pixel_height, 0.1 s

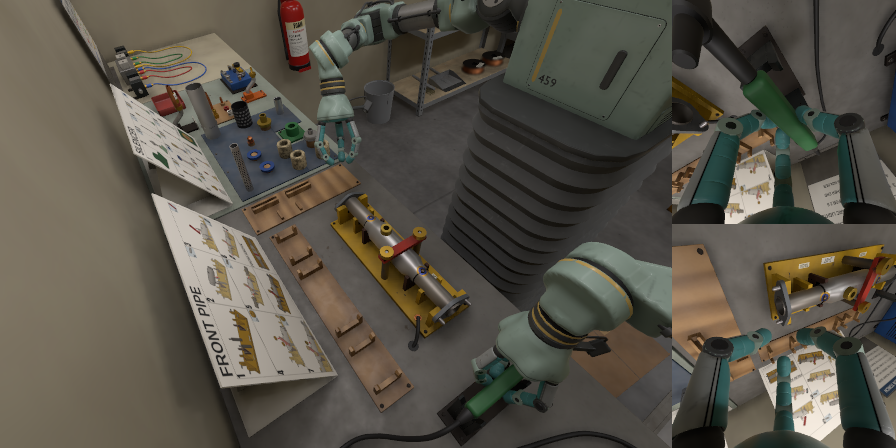R -25 521 655, 6 86 -51, -8 -50 -86, 34, tips 0 -25 147, 22 12 146, -22 13 147. L 215 563 137, -20 97 -17, 50 -5 -86, 19, tips 0 23 146, 10 -10 144, -12 -9 144. Base. Camera 687, -5 76 64, 100 7 0

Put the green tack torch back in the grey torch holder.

R339157166500500500499i500500500m500500500 L496380123501500500486t500468481i493524489m506521491 B500500500
